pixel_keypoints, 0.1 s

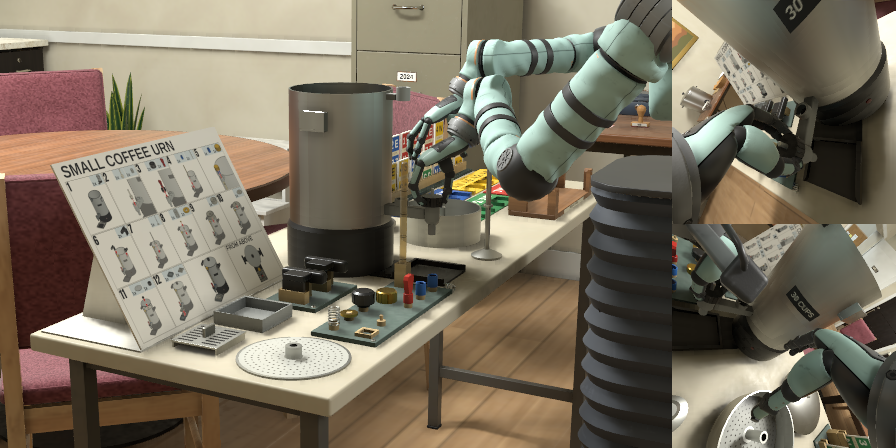R 197 -135 2023, 0 97 24, -98 5 -20, 81, tips 13 -10 103, 18 89 104, 3 90 105. L 172 -46 1874, 0 97 24, 94 -8 33, 29, tips 12 -18 104, 20 -60 105, 5 -60 105. Base. Camera 548, 0 -97 -24

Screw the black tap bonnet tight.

R602301500625393500576396500t500500500i500500500 L596361500604461495585461505t503472491i498514496m499515495 B500500500
